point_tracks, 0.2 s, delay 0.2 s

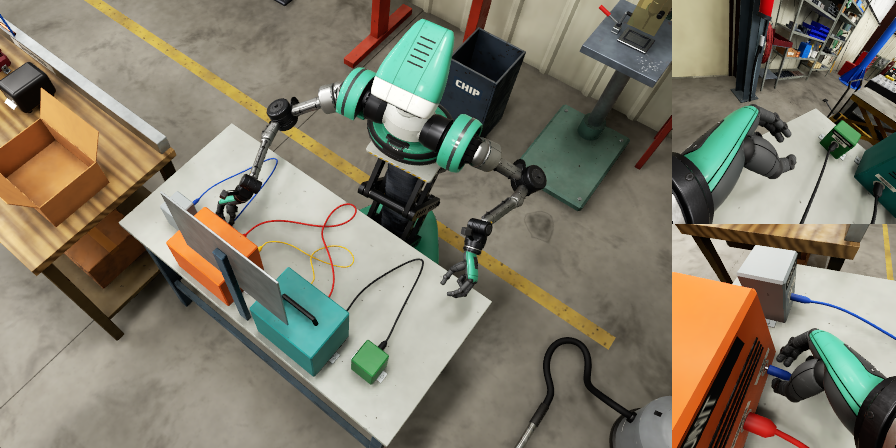R -410 -2 2147, -13 89 43, -73 -38 57, 26, tips 15 26 124, 24 67 125, 7 67 125, -10 40 66, -22 39 60. L 365 207 1876, -73 61 32, -45 -78 45, 28, tips 15 -26 124, 24 -69 125, 6 -68 125, -10 -40 66, -22 -39 59. Base. Camera 1936, -1 -49 -87
0: (226.8, 192.9, 2.095)
1: (229.1, 224.7, 2.134)
2: (221.6, 220.0, 2.160)
3: (0.015, 0.026, 0.124)
4: (0.024, 0.067, 0.125)
5: (0.007, 0.067, 0.125)
6: (-0.010, 0.040, 0.066)
7: (-0.022, 0.039, 0.060)
10: (476.6, 264.9, 1.837)
11: (443.0, 280.3, 1.886)
12: (450.9, 292.4, 1.865)
13: (0.015, -0.026, 0.124)
14: (0.024, -0.069, 0.125)
15: (0.006, -0.068, 0.125)
16: (-0.010, -0.040, 0.066)
17: (-0.022, -0.039, 0.059)
base: (0.000, 0.000, 0.000)

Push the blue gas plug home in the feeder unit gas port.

0: (229.2, 194.9, 2.108)
1: (230.3, 226.8, 2.142)
2: (222.7, 222.2, 2.169)
6: (-0.010, 0.041, 0.066)
7: (-0.021, 0.039, 0.060)
10: (476.6, 264.9, 1.837)
11: (443.1, 280.3, 1.886)
12: (450.9, 292.4, 1.865)
13: (0.014, -0.026, 0.124)
14: (0.023, -0.069, 0.125)
16: (-0.010, -0.040, 0.065)
17: (-0.021, -0.039, 0.060)
